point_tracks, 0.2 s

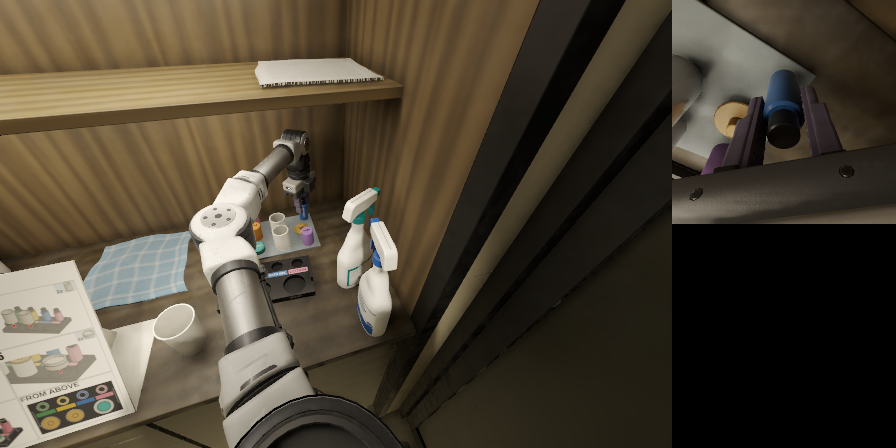R -111 -59 828, 0 74 68, 46 -60 65, 29. Base. Camera 649, 0 -74 -67
0: (298.2, 174.4, 0.747)
1: (297.7, 209.7, 0.812)
2: (305.7, 201.6, 0.844)
base: (0.000, 0.000, 0.000)

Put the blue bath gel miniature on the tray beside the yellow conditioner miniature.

0: (297.0, 170.0, 0.730)
1: (296.9, 206.0, 0.797)
2: (304.5, 198.6, 0.826)
